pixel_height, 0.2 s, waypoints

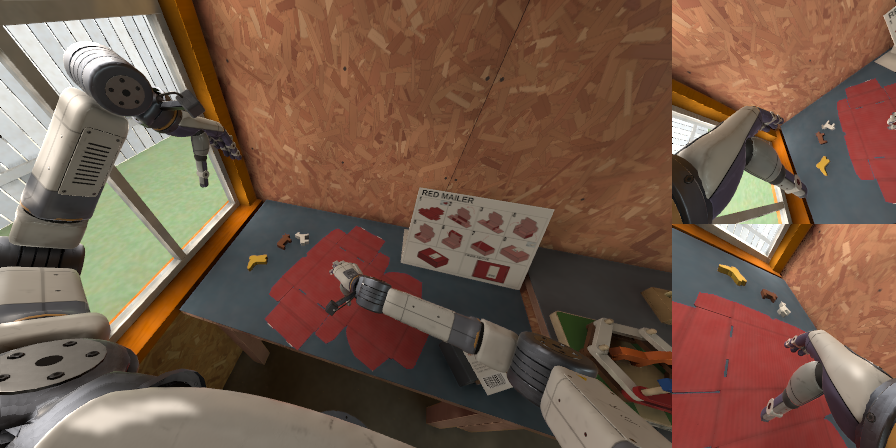R 15 673 368, -8 98 16, -44 -17 88, 96, tips 15 -12 123, 21 106 124, 4 106 125, -13 107 122, -28 104 102. L -264 278 451, 0 100 0, -28 0 -96, 96, tips 15 12 123, 21 -106 124, 4 -106 125, -13 -107 122, -28 -104 102. Camera 749, 0 72 70, 100 0 0

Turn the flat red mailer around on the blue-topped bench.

R339286067t500500500r500500500l500500500 L242178429502504499500
